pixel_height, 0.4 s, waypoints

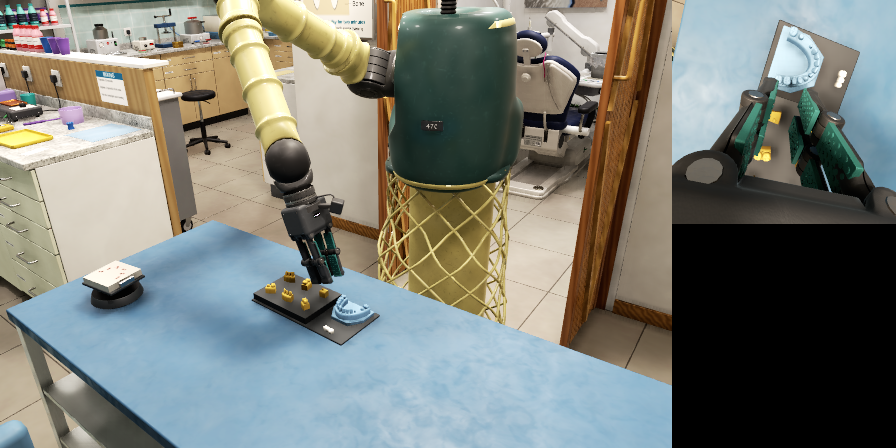R -43 530 927, 27 94 -21, -62 0 -78, 24. Camera 611, -2 42 91, 100 4 0

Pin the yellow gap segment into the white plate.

R328273076499500501500
